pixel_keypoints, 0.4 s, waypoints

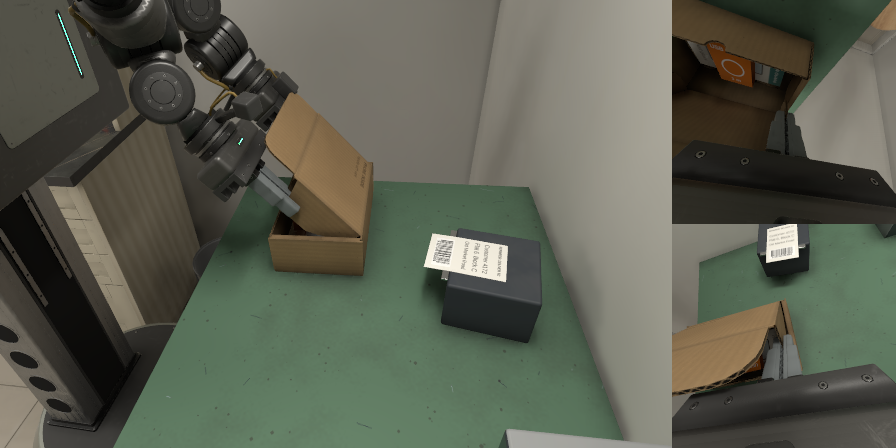R -63 -27 616, 69 62 37, -16 63 -76, 2. L -39 -143 765, 69 62 37, 9 -58 81, 2. Base. Camera 474, -3 -79 -61

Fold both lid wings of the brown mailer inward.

R385382500454464497451476503 L424297500478364514474382486 B500500500
